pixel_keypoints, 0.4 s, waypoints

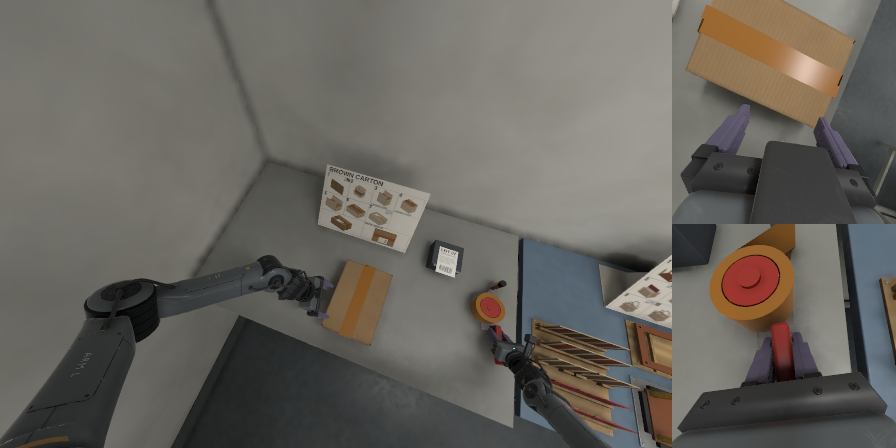R 600 412 914, 11 -23 97, 98 16 -8, 26. L -34 264 840, 45 46 77, -14 88 -45, 94. Base. Head 0 63. Camera 1034, 0 -45 -89

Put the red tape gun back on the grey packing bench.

R675698509647659508666664506 L471599500487638500492588500 B500500500
